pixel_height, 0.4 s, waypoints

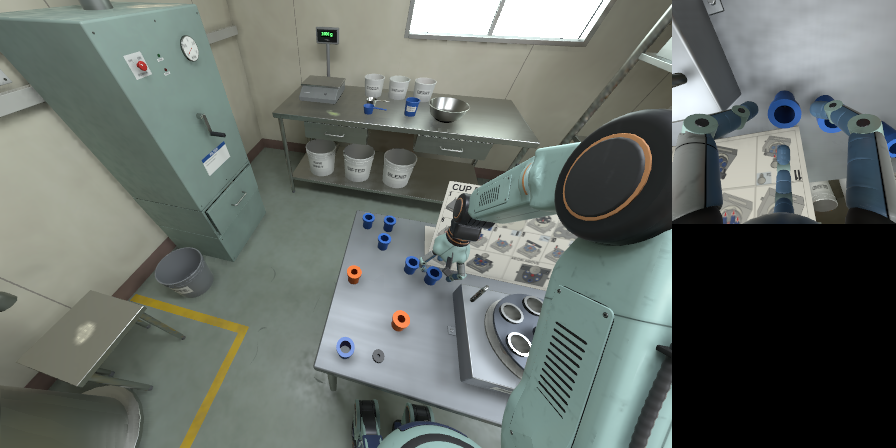R 320 617 360, 1 100 -1, -54 1 84, 67, tips 0 -42 147, 36 21 147, -36 20 147. Base. Camera 706, 0 75 66, 100 0 0

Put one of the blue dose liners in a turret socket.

R434271057501500500499i500500500m500500500 B500500500
